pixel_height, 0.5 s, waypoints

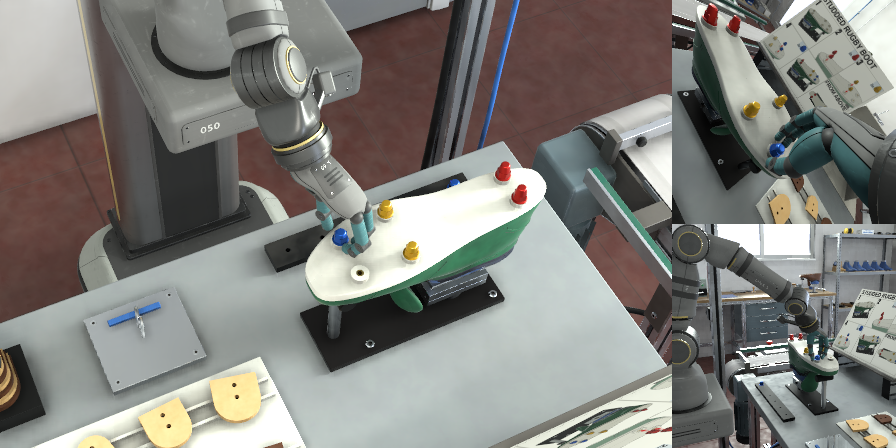R 55 1033 729, -1 100 0, 72 1 -70, 25, tips 13 21 105, 20 58 105, 6 58 106. Base. Camera 1223, 4 81 58, 100 -5 0

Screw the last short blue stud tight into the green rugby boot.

R352198237500462499501t500500500i499499500m500501500
